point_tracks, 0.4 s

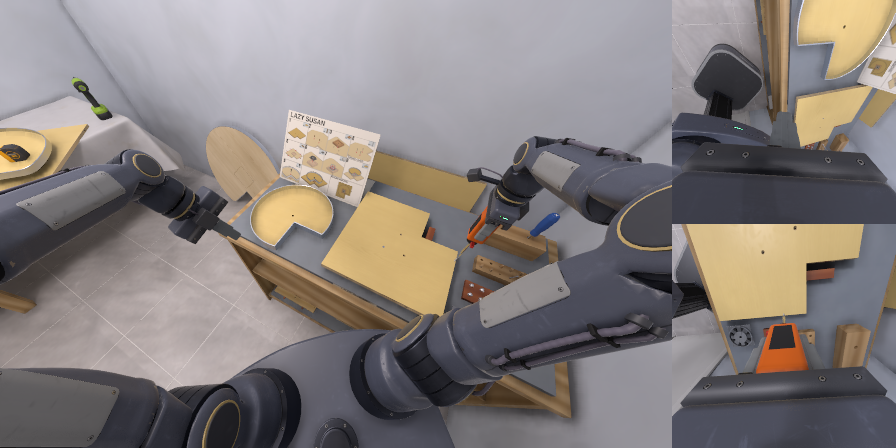R 387 14 594, 0 62 79, 48 -69 54, 42. L -251 25 551, 41 47 78, 52 -82 23, 0. Base. Head -14 52. Camera 739, 0 -62 -79
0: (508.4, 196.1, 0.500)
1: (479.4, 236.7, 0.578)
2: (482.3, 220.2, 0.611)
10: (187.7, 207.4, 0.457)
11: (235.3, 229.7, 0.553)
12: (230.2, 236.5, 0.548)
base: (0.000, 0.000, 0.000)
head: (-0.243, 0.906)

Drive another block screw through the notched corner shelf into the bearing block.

0: (469.1, 189.5, 0.511)
1: (446.1, 228.8, 0.592)
2: (450.0, 215.5, 0.620)
10: (187.5, 207.5, 0.457)
11: (235.1, 229.8, 0.553)
12: (230.1, 236.6, 0.548)
